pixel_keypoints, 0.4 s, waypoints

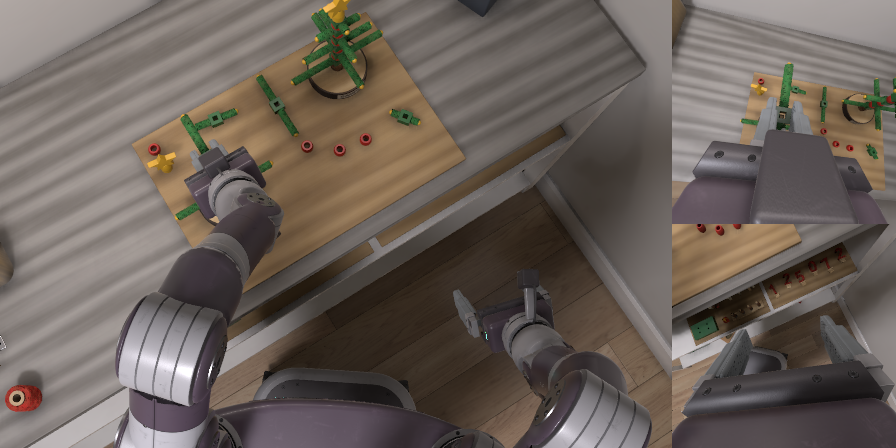R 241 104 1201, -17 -38 91, 96 -28 7, 94. L -189 -100 1148, -39 -45 80, 85 -51 12, 21. Base. Camera 2163, 1 -22 -97

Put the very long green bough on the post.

L400469564384415558374425561 B500500500
